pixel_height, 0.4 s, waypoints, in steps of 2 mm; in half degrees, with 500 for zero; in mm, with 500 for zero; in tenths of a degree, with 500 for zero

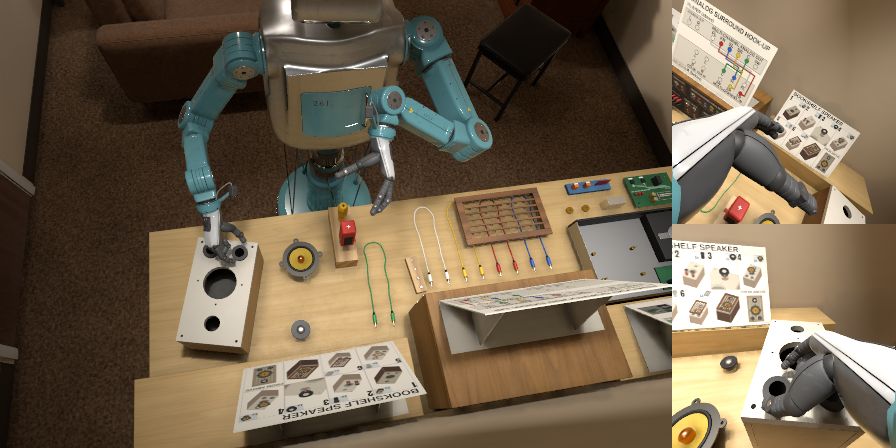R -234 1236 428, 57 79 -22, -36 0 -93, 33, tips 15 14 125, 15 80 125, 6 44 75. L 87 956 477, -70 42 -58, -70 -24 67, 96, tips 15 12 123, 21 -106 124, 4 -106 125. Base. Camera 2238, 4 92 38, 100 -4 0

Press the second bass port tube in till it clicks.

R236249501500500500480t501518497i501480497m500500498 L356192641 B500500500
